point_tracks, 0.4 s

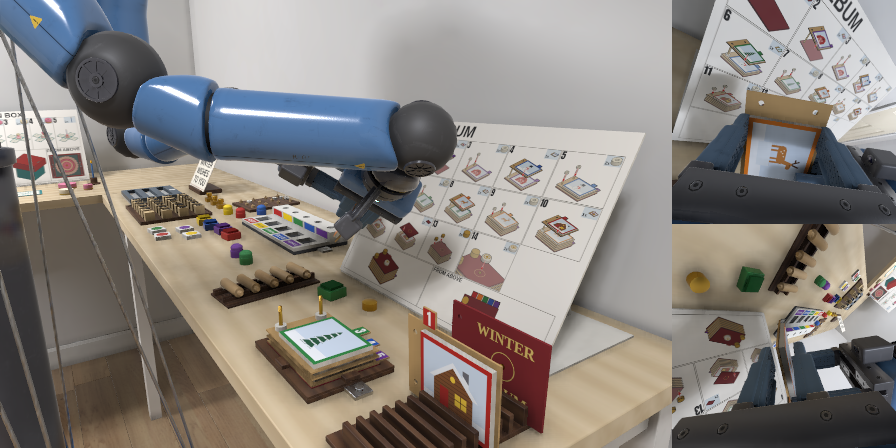R 27 -17 716, -27 32 91, -87 -49 -9, 24. L 32 -59 770, 87 49 8, 27 -32 -91, 77. Base. Camera 317, -2 -97 -26
0: (383.6, 177.7, 0.608)
1: (366.7, 218.5, 0.718)
2: (340.8, 203.8, 0.714)
10: (288.6, 146.1, 0.760)
11: (365.8, 172.3, 0.726)
12: (346.6, 196.6, 0.814)
base: (0.000, 0.000, 0.000)

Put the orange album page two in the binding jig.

0: (395.2, 161.9, 0.572)
1: (377.0, 211.5, 0.681)
2: (348.7, 197.6, 0.677)
10: (286.3, 151.3, 0.767)
11: (362.7, 180.3, 0.743)
12: (338.8, 205.5, 0.823)
